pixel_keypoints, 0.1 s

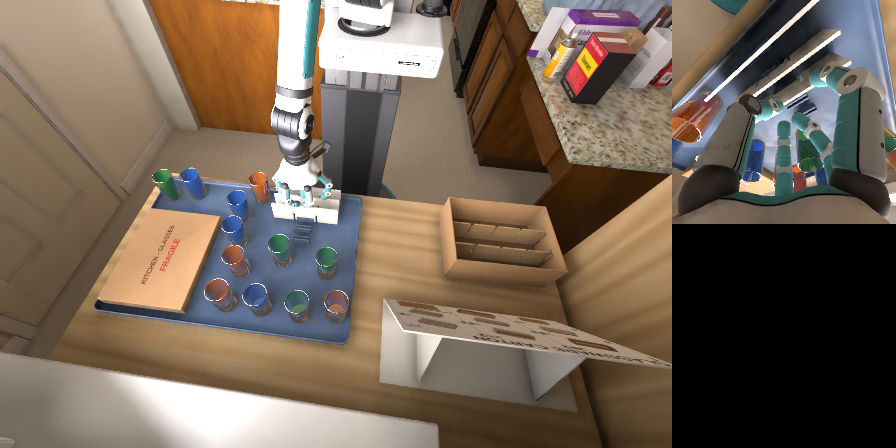R -91 -69 825, -1 56 83, -13 82 -56, 18, tips 0 -15 147, 55 -18 147, 11 15 146, -11 15 146, -54 -18 147. Base. Camera 1552, 2 -56 -83

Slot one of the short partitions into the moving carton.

R463418510468456508465473509t500500500i499500500m501500500r500500500l500500500 B500500500
